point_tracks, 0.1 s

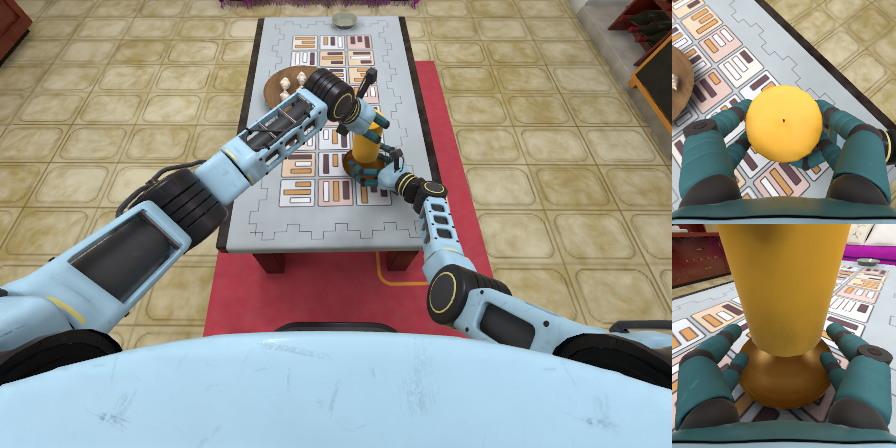R 87 -180 796, -62 -55 56, 77 -57 29, 88, tips 19 -52 131, 19 52 131, -19 50 132, -19 -50 131. L 78 -242 692, 41 -9 91, 76 58 -29, 59, tips 19 37 131, 19 -38 131, -19 -39 131, -19 39 131. Camera 672, 0 -45 -89
0: (397.5, 178.7, 0.729)
1: (351.4, 168.8, 0.781)
2: (379.7, 149.6, 0.812)
3: (0.019, -0.052, 0.131)
4: (0.019, 0.052, 0.131)
5: (-0.019, 0.050, 0.132)
6: (-0.019, -0.050, 0.131)
10: (349.2, 110.5, 0.583)
11: (380.2, 131.7, 0.681)
12: (354.4, 116.4, 0.704)
13: (0.019, 0.037, 0.131)
14: (0.019, -0.038, 0.131)
15: (-0.019, -0.039, 0.131)
16: (-0.019, 0.039, 0.131)

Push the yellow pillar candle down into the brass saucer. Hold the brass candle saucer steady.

0: (397.3, 179.6, 0.731)
1: (351.5, 169.8, 0.783)
2: (379.7, 150.5, 0.814)
3: (0.019, -0.052, 0.130)
5: (-0.019, 0.063, 0.128)
6: (-0.019, -0.060, 0.129)
10: (348.4, 121.5, 0.609)
11: (375.9, 139.0, 0.709)
12: (355.8, 126.8, 0.727)
13: (0.019, 0.025, 0.129)
14: (0.019, -0.019, 0.128)
15: (-0.019, -0.017, 0.128)
16: (-0.019, 0.019, 0.128)
